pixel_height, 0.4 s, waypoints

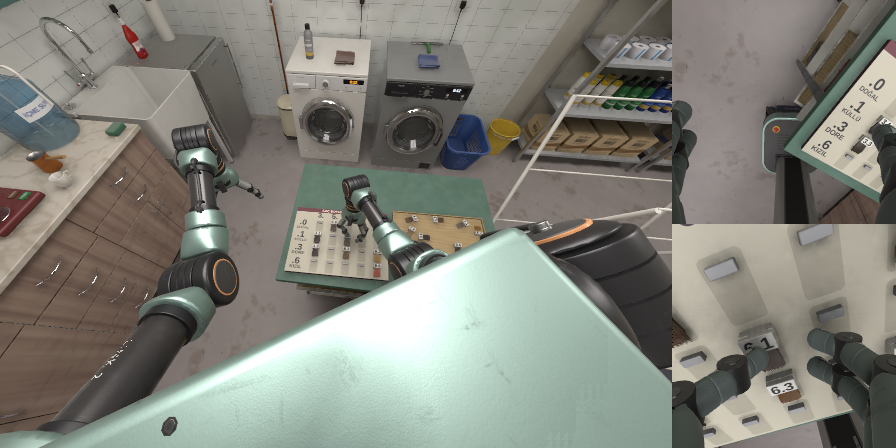R 63 783 399, 0 97 -25, 93 -9 -36, 28, tips 0 -20 143, 12 25 147, -12 25 147. L -313 578 410, 0 100 0, 91 0 41, 126, tips 0 75 145, 12 -74 147, -12 -74 147. Base. Head -24 60. Camera 830, 0 87 50, 100 0 0

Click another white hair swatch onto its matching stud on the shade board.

R354234058499496499515t500485505i500500500m500500500 L236201251500500500500 B500500500
